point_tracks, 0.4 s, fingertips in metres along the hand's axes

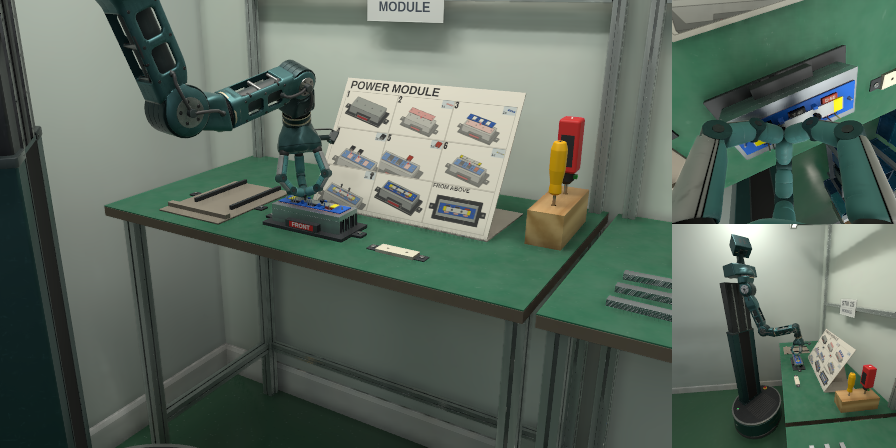R -65 -58 1446, 11 99 6, 12 5 -99, 3, tips 0 -10 136, 9 5 137, -9 5 137. Base. Camera 1303, -1 -94 -34
0: (297.6, 138.0, 1.438)
1: (303.7, 195.3, 1.457)
2: (304.6, 195.4, 1.434)
3 thumb: (0.000, -0.010, 0.136)
4 index: (0.009, 0.005, 0.137)
5 middle: (-0.009, 0.005, 0.137)
base: (0.000, 0.000, 0.000)

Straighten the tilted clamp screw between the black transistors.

0: (301.7, 138.1, 1.409)
1: (303.5, 194.0, 1.453)
2: (305.5, 196.2, 1.434)
3 thumb: (0.000, -0.008, 0.134)
4 index: (0.005, 0.003, 0.134)
5 middle: (-0.005, 0.003, 0.134)
